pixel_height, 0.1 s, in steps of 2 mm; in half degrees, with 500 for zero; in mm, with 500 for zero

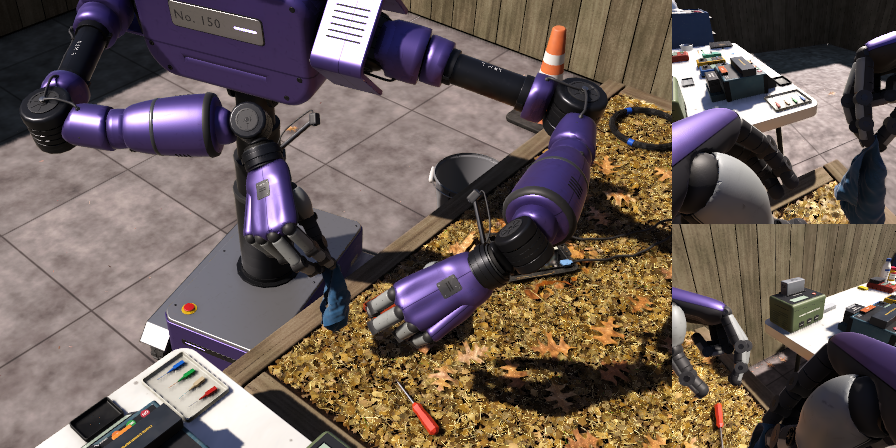R -33 1204 1347, 54 84 -10, -19 0 -98, 0, tips 26 70 218, 42 89 220, 11 90 220, -18 75 98, -39 73 89. L 117 1244 1234, -33 83 45, 81 0 59, 42, tips 26 -48 217, 41 -116 219, 11 -116 219, -17 -71 116, -37 -69 104. Camera 2066, 0 63 77, 100 0 0

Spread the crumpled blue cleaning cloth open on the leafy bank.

R321259431500500500501t502519493i497491496m499490495r500500500l501499500 L392309411500500500501t500501500i500500500m500500500r500500499l500500500
